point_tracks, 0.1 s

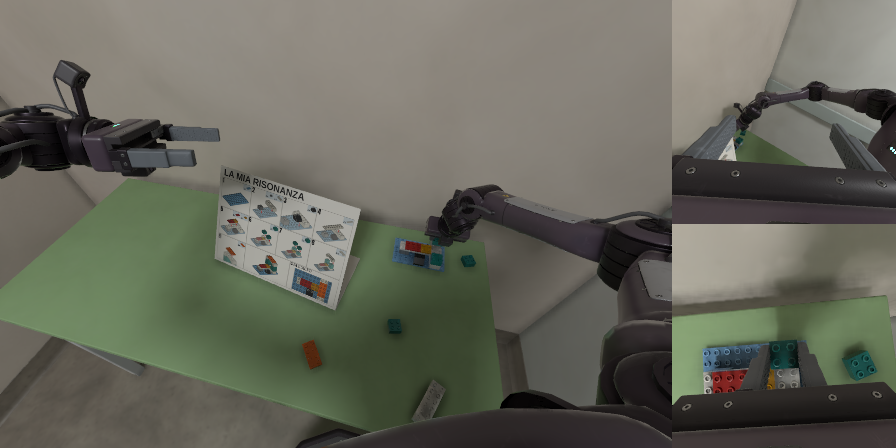R 320 43 884, 10 30 95, 97 19 -16, 30. L -199 -116 416, 100 0 10, 9 51 -85, 110. Base. Head -16 48. Camera 751, 0 -66 -75
0: (448.6, 225.8, 0.770)
1: (429.6, 235.3, 0.888)
2: (446.3, 238.5, 0.880)
10: (110.9, 142.0, 0.404)
11: (182.4, 158.2, 0.361)
12: (211.5, 133.2, 0.472)
base: (0.000, 0.000, 0.000)
head: (-0.279, 0.839)

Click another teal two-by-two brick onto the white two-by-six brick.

0: (447.7, 228.1, 0.777)
1: (433.9, 238.2, 0.892)
2: (440.6, 239.5, 0.889)
10: (110.8, 142.1, 0.404)
11: (182.3, 158.3, 0.360)
12: (211.4, 133.2, 0.471)
